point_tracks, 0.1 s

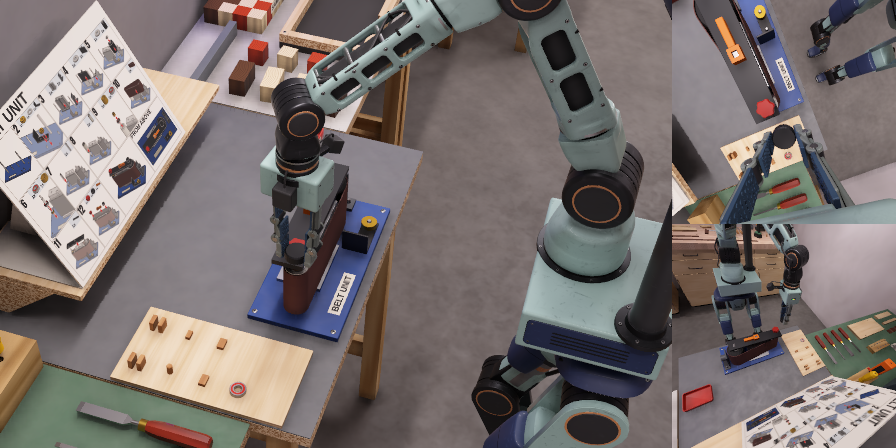R -62 38 1648, -3 70 71, 90 33 -28, 36. Base. Camera 1400, 3 -71 -71
0: (296.0, 191.8, 1.563)
1: (279.9, 241.2, 1.656)
2: (311.3, 252.9, 1.640)
base: (0.000, 0.000, 0.000)

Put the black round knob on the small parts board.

0: (288.9, 224.5, 1.547)
1: (279.9, 270.1, 1.644)
2: (297.5, 287.0, 1.620)
